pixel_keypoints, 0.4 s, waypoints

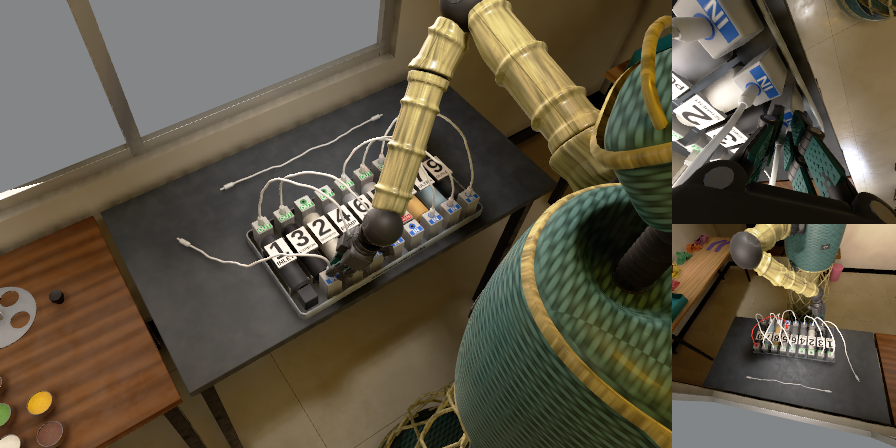R 7 112 1369, -40 46 79, -19 80 -57, 12. Base. Camera 1295, 2 -58 -82

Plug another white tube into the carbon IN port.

R521540511503566508501577513 B500500500
